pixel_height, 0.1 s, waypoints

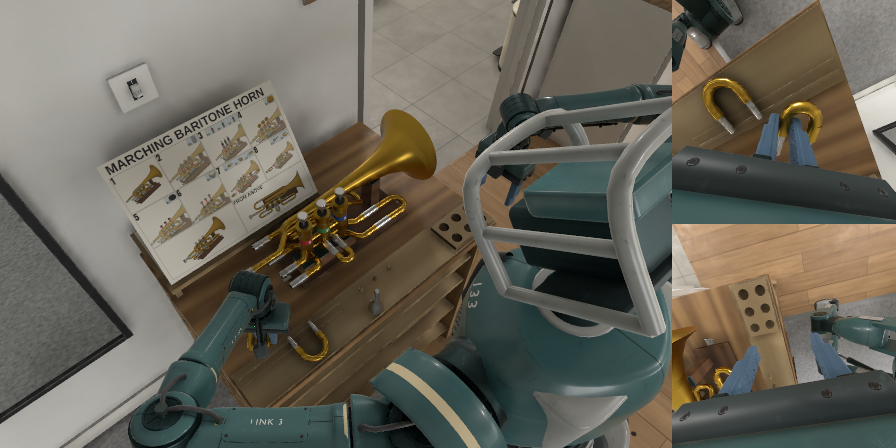R 320 823 709, 1 100 0, 65 -1 -76, 66. L -173 971 441, 0 100 2, -100 0 6, 15. Base. Camera 1037, -2 80 60, 100 3 0

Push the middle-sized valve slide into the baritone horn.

R494189214500501500500 L268324076500531502490 B500500500
